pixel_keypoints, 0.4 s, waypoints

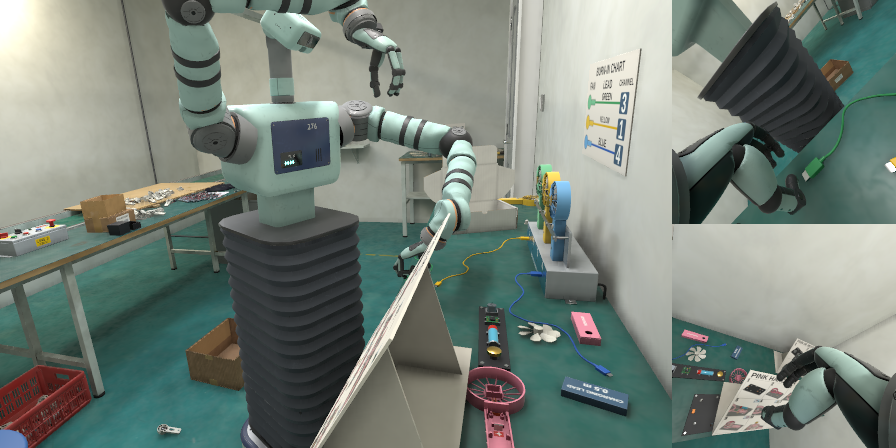R 93 -249 766, 6 96 27, 54 19 -82, 35, tips 12 15 104, 18 63 106, 4 63 105. L 196 144 1051, 7 96 27, 95 2 -32, 16, tips 14 -19 91, 14 -60 92, 5 -37 62. Base. Camera 485, -7 -96 -27

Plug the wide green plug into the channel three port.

R546195500540301498557298504t500500500i500500500 L574542526583608525567606526t500500500i500500500m500500499 B500500500
